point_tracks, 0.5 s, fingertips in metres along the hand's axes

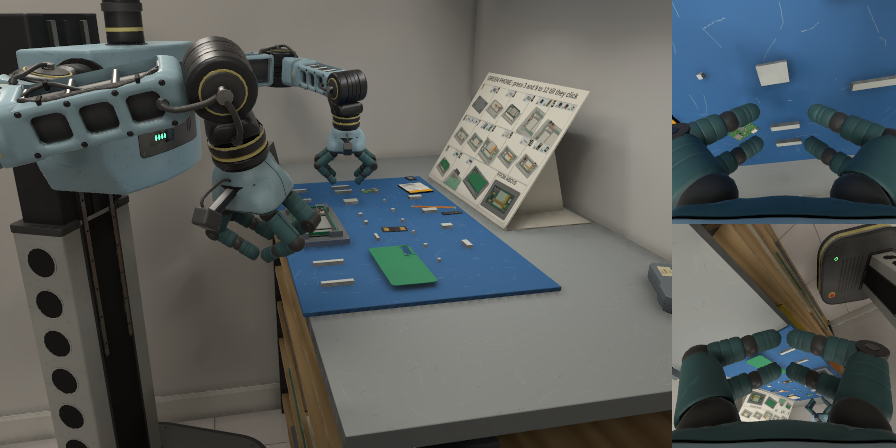R -77 35 689, 16 78 60, -91 -13 40, 4, tips 19 -10 109, 19 10 109, -19 9 109, -19 -10 109. L 21 -95 1331, -1 87 49, -100 0 -2, 40, tips 19 28 113, 19 -29 113, -19 -28 113, -19 28 113. Base. Camera 401, -1 -94 -33
0: (244.6, 167.3, 0.616)
1: (278.8, 254.2, 0.684)
2: (261.5, 251.2, 0.693)
3 thumb: (0.019, -0.010, 0.109)
4 index: (0.019, 0.010, 0.109)
5 middle: (-0.019, 0.009, 0.109)
6 ring: (-0.019, -0.010, 0.109)
10: (345.0, 131.3, 1.273)
11: (331.0, 181.3, 1.330)
12: (357.3, 181.3, 1.331)
13 thumb: (0.019, 0.028, 0.113)
14 index: (0.019, -0.029, 0.113)
15 middle: (-0.019, -0.028, 0.113)
16 ring: (-0.019, 0.028, 0.113)
base: (0.000, 0.000, 0.000)

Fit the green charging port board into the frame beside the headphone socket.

0: (244.6, 167.3, 0.616)
1: (278.9, 254.3, 0.684)
2: (261.4, 251.3, 0.693)
4 index: (0.019, 0.011, 0.109)
5 middle: (-0.019, 0.010, 0.109)
10: (361.4, 128.0, 1.315)
11: (343.8, 177.0, 1.364)
12: (366.4, 174.3, 1.389)
14 index: (0.019, -0.028, 0.113)
